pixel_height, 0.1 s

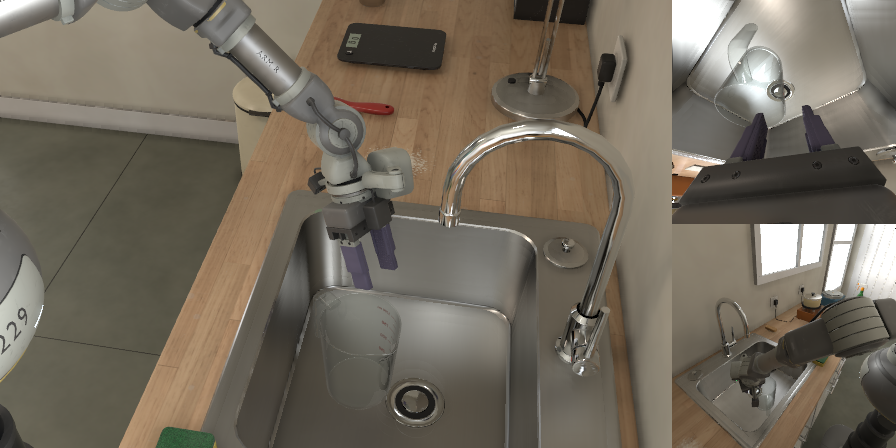R 56 791 783, 26 91 -33, 65 9 76, 50. Camera 980, 0 67 75, 100 0 0

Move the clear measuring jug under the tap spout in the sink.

R375272185
